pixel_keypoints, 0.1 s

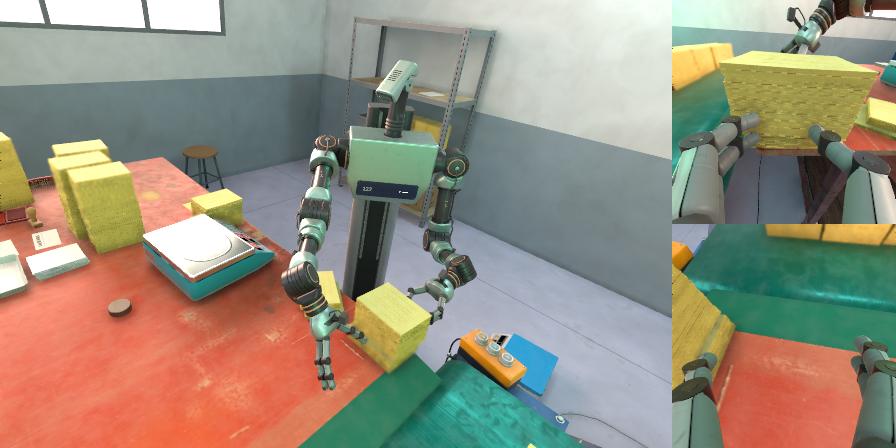R 27 337 884, 48 87 10, -54 38 -75, 126, tips 0 -82 141, 12 81 142, -12 82 142. L 235 256 1062, -76 47 -46, -65 -43 63, 54, tips 0 36 146, 12 -35 147, -12 -35 147. Camera 1591, 9 -86 -50

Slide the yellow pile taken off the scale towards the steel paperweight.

R487649511t500500500i500501500m500500500 L602601508566623511588648507t500500500i500499500m500500500
